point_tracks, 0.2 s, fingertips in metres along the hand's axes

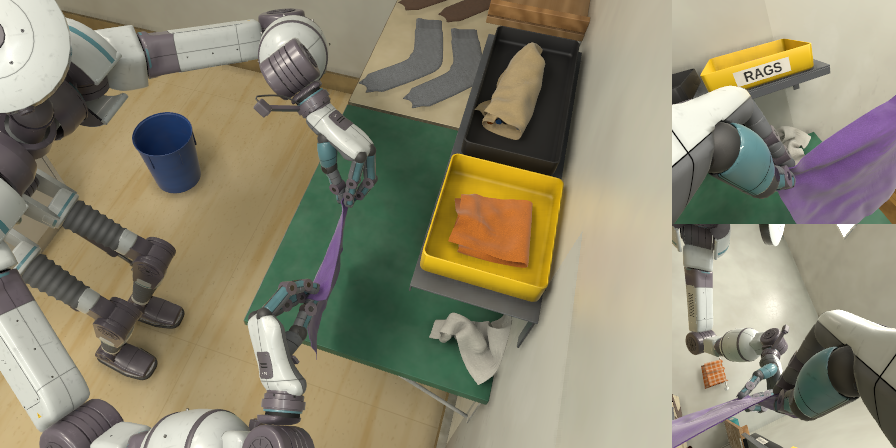R -50 118 935, 50 -59 63, -55 -78 -30, 0, tips 18 46 154, 26 60 154, 6 62 154. L 22 -52 1049, 5 85 52, -89 -20 42, 0, tips 19 -46 154, 27 -63 155, 6 -61 154. Base. Camera 1918, -1 -56 -83
0: (263.2, 346.1, 0.859)
1: (308.6, 298.0, 0.938)
2: (301.8, 289.1, 0.932)
3 thumb: (0.018, 0.046, 0.154)
4 index: (0.026, 0.060, 0.154)
5 middle: (0.006, 0.062, 0.154)
10: (344.2, 135.3, 0.987)
11: (341.9, 194.2, 1.054)
12: (351.5, 196.1, 1.045)
13 thumb: (0.019, -0.046, 0.154)
14 index: (0.027, -0.063, 0.155)
15 middle: (0.006, -0.061, 0.154)
base: (0.000, 0.000, 0.000)

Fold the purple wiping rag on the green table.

0: (264.4, 351.7, 0.868)
1: (311.1, 303.1, 0.942)
2: (304.4, 294.3, 0.936)
3 thumb: (0.025, 0.079, 0.142)
4 index: (0.029, 0.044, 0.147)
5 middle: (0.007, 0.054, 0.150)
10: (342.0, 138.7, 0.978)
11: (343.5, 196.0, 1.050)
12: (353.2, 197.5, 1.042)
13 thumb: (0.025, -0.077, 0.142)
14 index: (0.029, -0.042, 0.146)
15 middle: (0.007, -0.053, 0.150)
